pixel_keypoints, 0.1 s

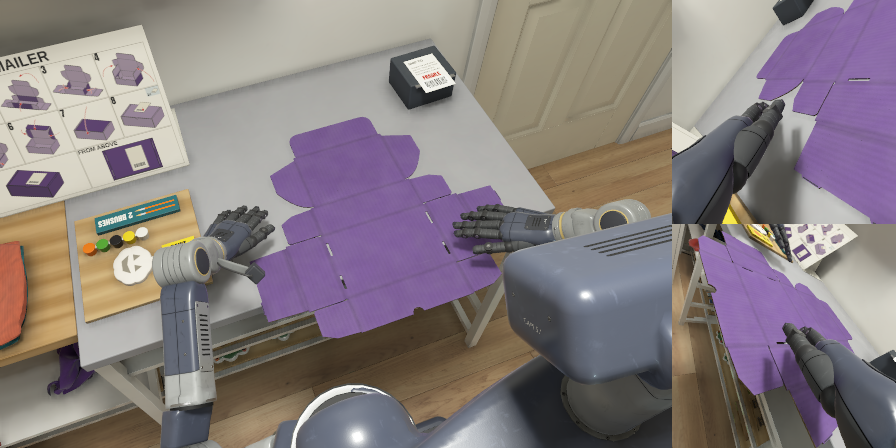R 321 62 1030, -12 50 86, -90 -42 12, 29, tips 56 104 75, 26 143 97, 4 151 105, -18 145 98, -40 123 85. L -176 70 1036, 6 49 87, -26 85 -46, 29, tips 55 -104 75, 27 -143 96, 5 -152 105, -18 -145 98, -40 -123 85. Base. Camera 1715, -2 -56 -83

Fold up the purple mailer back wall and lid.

R686521485672573488645557486t499500500i500500501m500503496r500500501l500500501 L389496511400554513408525509t500500500i500500500m500498497r500500499l500500501 B500500500
